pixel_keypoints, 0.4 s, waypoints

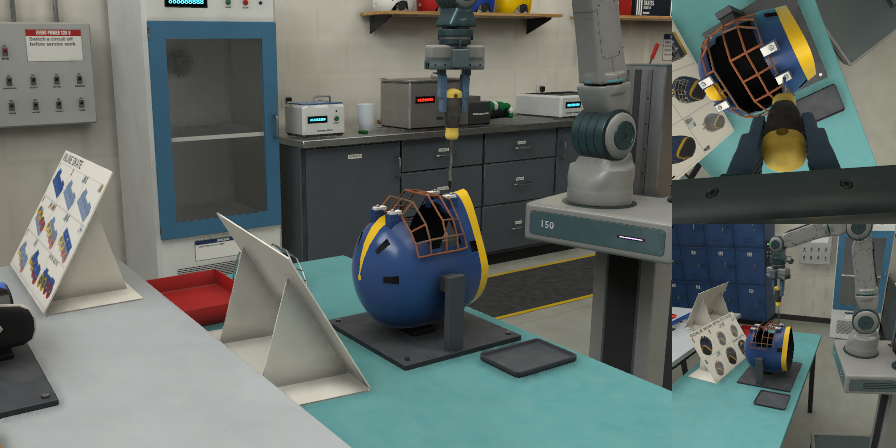R 237 -239 1546, 0 97 22, 99 -3 15, 31. Base. Camera 1331, -1 -98 -22

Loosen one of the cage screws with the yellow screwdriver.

R615233500604322511622324490 B500500500
